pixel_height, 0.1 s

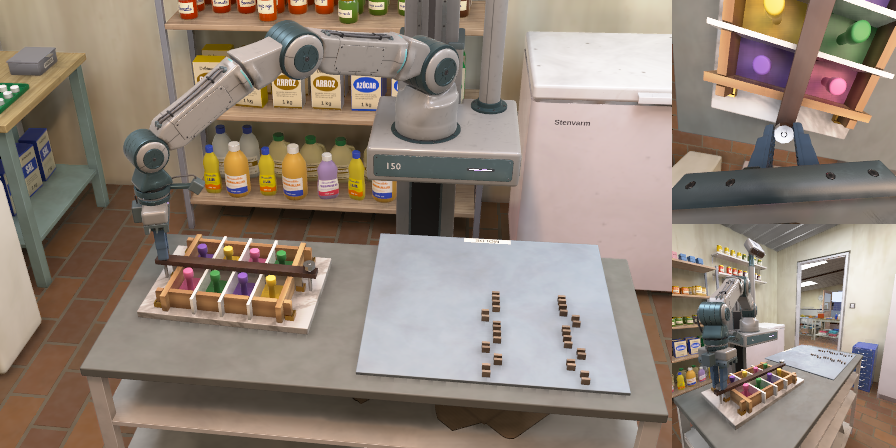R -379 924 1372, 0 100 0, 16 0 -99, 22. Base. Camera 1009, -2 54 84, 100 3 0

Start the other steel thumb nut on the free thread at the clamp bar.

R162250083500507500478 B500500500
